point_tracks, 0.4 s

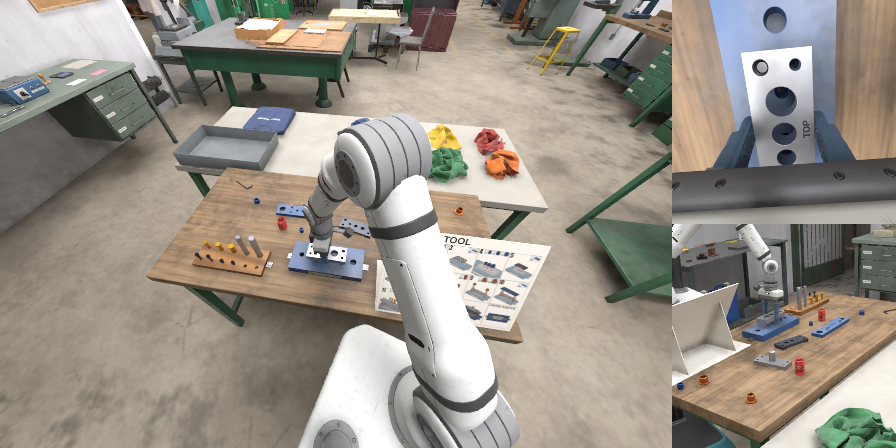R -32 104 805, 8 63 77, -17 77 -62, 56. Base. Camera 766, 0 -62 -79
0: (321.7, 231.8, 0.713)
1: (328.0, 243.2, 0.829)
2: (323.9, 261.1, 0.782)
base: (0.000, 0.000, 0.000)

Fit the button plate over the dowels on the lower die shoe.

0: (322.0, 233.4, 0.719)
1: (328.0, 245.7, 0.832)
2: (324.6, 261.2, 0.791)
